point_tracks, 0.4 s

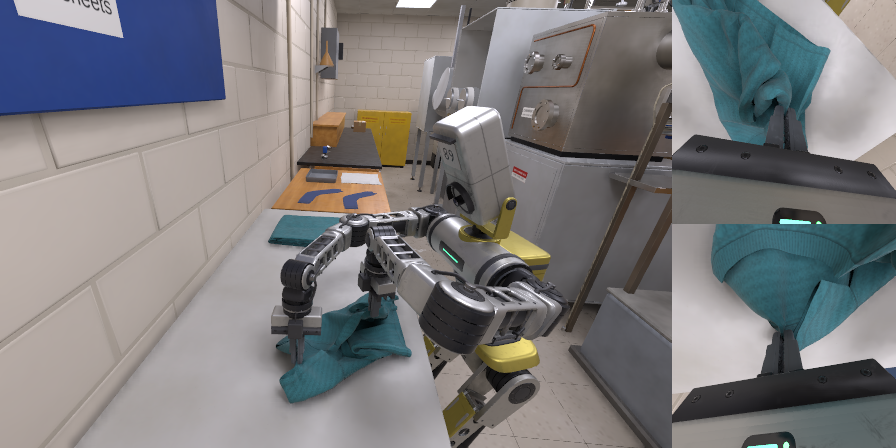R -92 314 719, -4 97 23, 100 3 2, 4. L 98 225 792, -4 91 41, 31 40 -86, 4. Base. Camera 1501, 4 -91 -41
0: (296.4, 309.9, 0.691)
1: (291.0, 355.7, 0.718)
2: (301.0, 356.0, 0.719)
10: (376.8, 270.3, 0.743)
11: (374.4, 312.5, 0.782)
12: (370.6, 306.5, 0.803)
base: (0.000, 0.000, 0.000)

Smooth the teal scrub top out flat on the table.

0: (294.9, 297.1, 0.687)
1: (289.4, 342.9, 0.718)
2: (297.8, 344.0, 0.715)
10: (378.6, 266.7, 0.731)
11: (375.8, 309.5, 0.770)
12: (372.8, 304.4, 0.788)
